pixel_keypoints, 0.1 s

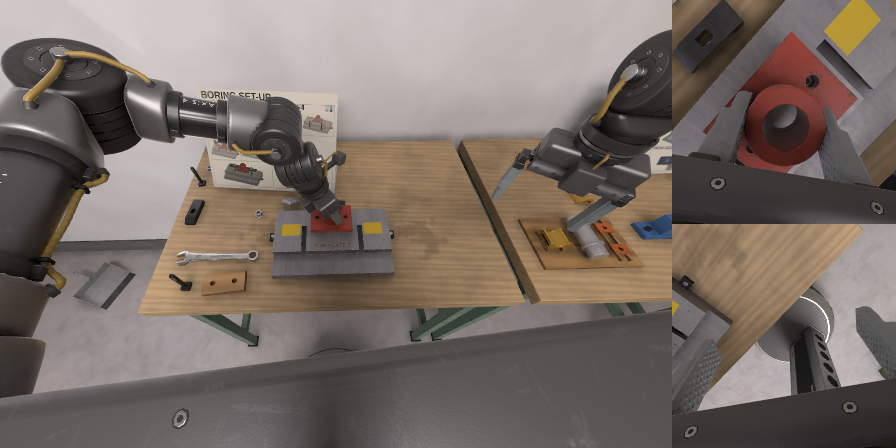R 337 -29 412, 0 56 83, 84 46 -31, 110. L -11 -32 639, 28 38 88, 53 71 -47, 51. Base. Camera 638, 0 -56 -83

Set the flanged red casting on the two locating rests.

R762388496658450497742500497 L479446494501493499489469492
